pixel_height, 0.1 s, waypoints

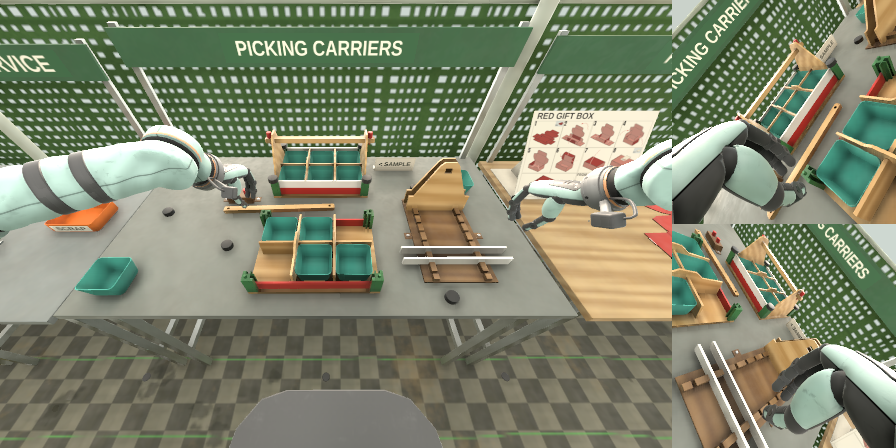R 362 335 304, 0 100 0, -34 0 94, 15, tips 12 25 104, 18 53 105, 3 53 105. L -205 363 397, 2 100 5, -24 5 -97, 18, tips 13 -24 104, 18 -55 106, 3 -55 105. Base. Head 0 42. Camera 578, 0 75 66, 100 0 0

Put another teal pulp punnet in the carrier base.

R520219243500500500501t500500500i500500501m500501500 L235187234495508502501t500501501i500500500m500500500 B500500501
